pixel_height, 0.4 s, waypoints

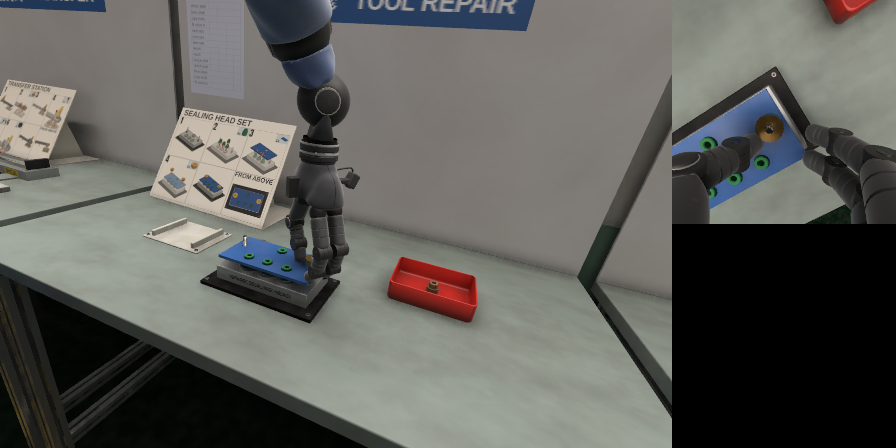R -16 270 486, 0 100 0, 55 0 -83, 43, tips 0 -34 177, 15 32 178, -15 32 178. Base. Camera 351, 4 37 93, 99 -11 0

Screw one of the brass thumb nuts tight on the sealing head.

R313254081500500501502t500499500i500501500m500500500 B500500500
